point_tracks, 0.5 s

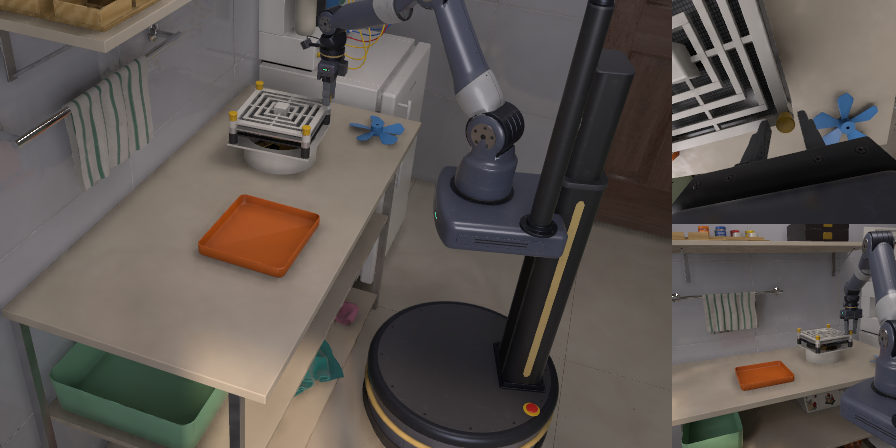R -21 -357 2086, -7 81 58, 26 -54 80, 41. Base. Camera 1087, 7 -81 -58
0: (330.6, 56.4, 2.016)
1: (324.7, 100.9, 2.061)
2: (330.4, 92.2, 2.110)
base: (0.000, 0.000, 0.000)

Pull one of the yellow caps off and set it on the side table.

0: (330.4, 58.0, 2.020)
1: (326.7, 99.5, 2.081)
2: (328.7, 96.6, 2.097)
